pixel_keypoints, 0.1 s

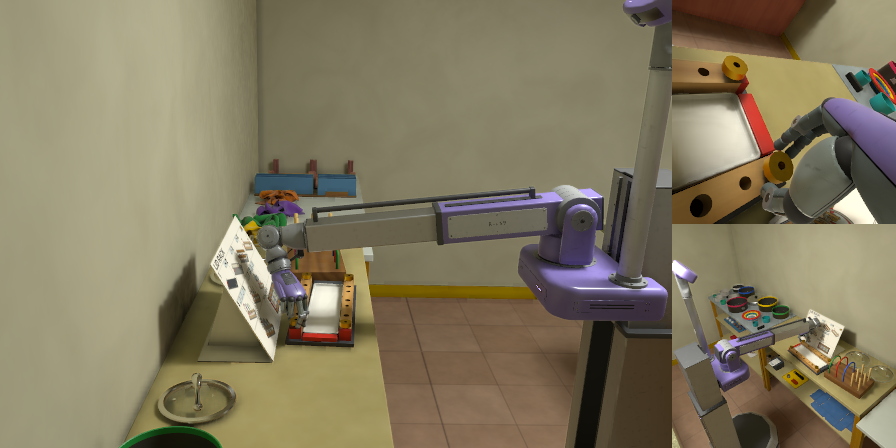R -109 258 1732, -2 96 29, 56 25 -79, 37, tips 15 21 122, 24 73 123, 6 73 123, -8 31 78, -18 32 70. Base. Camera 1659, 2 -96 -29

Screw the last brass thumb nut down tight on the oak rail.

R459579499455637496463645502t500509500i500494500m500495500r500500499l500500500 B500500500
